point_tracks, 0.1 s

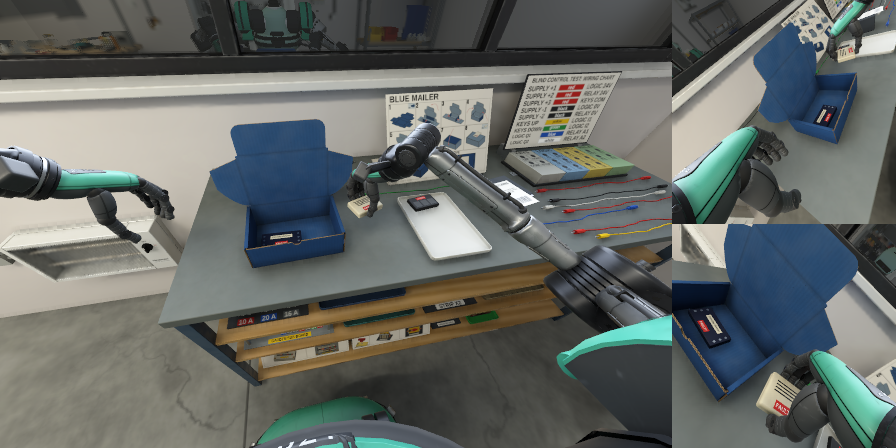R 66 -49 568, -1 70 71, -55 -60 59, 50, tips 16 14 124, 21 79 125, 4 78 125, -12 78 121, -27 75 109. L -350 1 423, 11 73 68, -39 66 -64, 50, tips 15 -15 125, 21 -80 125, 4 -80 125, -12 -80 122, -27 -82 109. Base. Head -12 41. Camera 496, 2 -70 -72
0: (366.0, 161.2, 0.483)
1: (369.7, 211.6, 0.548)
2: (352.9, 196.5, 0.588)
3: (0.016, 0.014, 0.124)
4: (0.021, 0.079, 0.125)
5: (0.004, 0.078, 0.125)
6: (-0.012, 0.078, 0.121)
7: (-0.027, 0.075, 0.109)
10: (97.1, 166.1, 0.342)
11: (131.4, 236.1, 0.401)
12: (165.8, 211.8, 0.446)
13: (0.015, -0.015, 0.125)
14: (0.021, -0.080, 0.125)
15: (0.004, -0.080, 0.125)
16: (-0.012, -0.080, 0.122)
17: (-0.027, -0.082, 0.109)
base: (0.000, 0.000, 0.000)
head: (-0.201, 0.720)

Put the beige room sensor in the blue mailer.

0: (340.5, 161.1, 0.482)
1: (344.2, 210.2, 0.550)
2: (334.7, 197.3, 0.585)
3: (0.017, 0.038, 0.120)
4: (0.021, 0.065, 0.123)
5: (0.004, 0.071, 0.124)
6: (-0.012, 0.076, 0.121)
10: (97.0, 166.1, 0.342)
11: (131.3, 236.2, 0.401)
12: (165.8, 211.8, 0.446)
17: (-0.028, -0.083, 0.109)
